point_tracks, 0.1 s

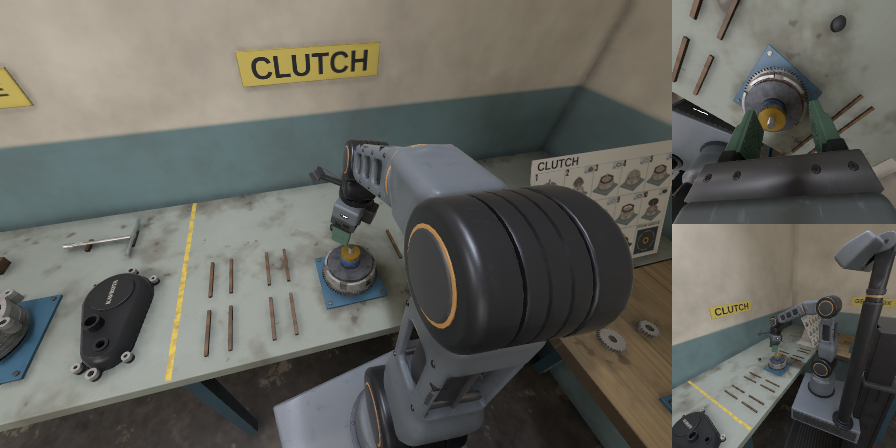R 25 8 634, -14 63 77, 45 -65 61, 58. Base. Head -23 46. Camera 611, 0 -70 -72
0: (356.9, 188.1, 0.542)
1: (338.7, 238.6, 0.610)
2: (353.4, 215.7, 0.658)
base: (0.000, 0.000, 0.000)
head: (-0.405, 0.799)

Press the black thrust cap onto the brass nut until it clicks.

0: (359.1, 187.4, 0.556)
1: (338.2, 230.7, 0.633)
2: (349.4, 214.8, 0.668)
